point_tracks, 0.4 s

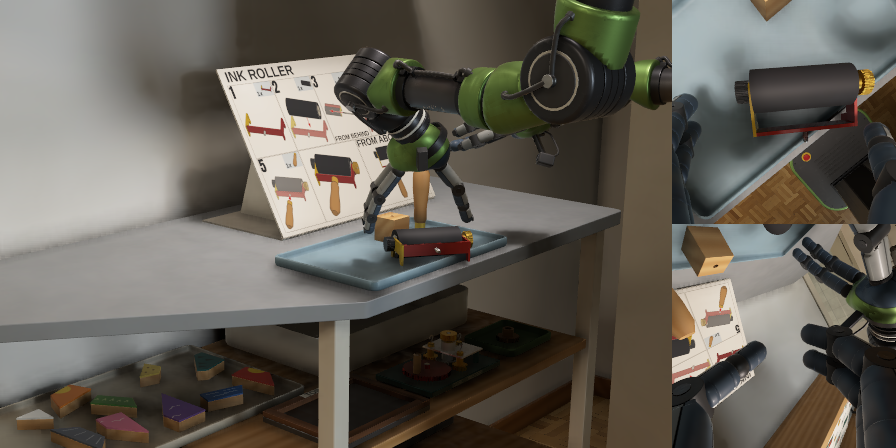R 196 -129 1744, -93 32 -17, 12 -17 -98, 28, tips 0 -23 146, 12 21 146, -12 22 147. L 122 -11 1666, 3 85 53, 100 -7 6, 126, tips 0 74 146, 12 -74 146, -12 -74 146. Base. Camera 473, 1 -97 -25
0: (530.6, 116.5, 1.764)
1: (457.7, 143.8, 1.767)
2: (464.7, 136.3, 1.721)
3: (0.000, -0.023, 0.146)
4: (0.012, 0.021, 0.146)
5: (-0.012, 0.022, 0.147)
10: (417.4, 144.5, 1.602)
11: (465.3, 212.3, 1.670)
12: (367.9, 219.4, 1.661)
13: (0.000, 0.074, 0.146)
14: (0.012, -0.074, 0.146)
15: (-0.012, -0.074, 0.146)
base: (0.000, 0.000, 0.000)

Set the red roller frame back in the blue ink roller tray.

0: (530.6, 116.5, 1.764)
1: (457.7, 143.8, 1.767)
2: (464.7, 136.3, 1.720)
3: (0.000, -0.024, 0.145)
4: (0.012, 0.022, 0.146)
10: (419.8, 142.6, 1.607)
11: (466.9, 212.0, 1.673)
12: (369.8, 218.6, 1.662)
13: (0.000, 0.075, 0.146)
14: (0.012, -0.073, 0.146)
15: (-0.012, -0.073, 0.146)
